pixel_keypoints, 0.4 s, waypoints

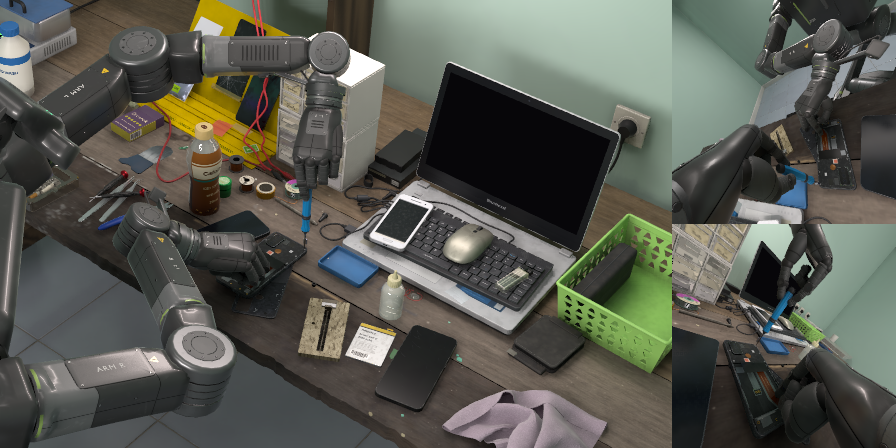R -138 90 1849, 34 64 69, 93 -35 -13, 0, tips 21 44 80, 18 48 125, 6 44 75, -10 40 66, -22 39 60. L -47 -57 1846, -3 81 59, 16 -58 80, 3, tips 15 -34 124, 16 -58 126, 7 -45 62, -10 -43 56, -22 -42 51. Camera 1264, 7 -77 -63

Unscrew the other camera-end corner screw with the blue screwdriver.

R387511500409584500423577500t500500500i499500500m500500500r500500500l500500500 L471357501472446500469454503t502486496i502514495m500501501r500500500l501501501
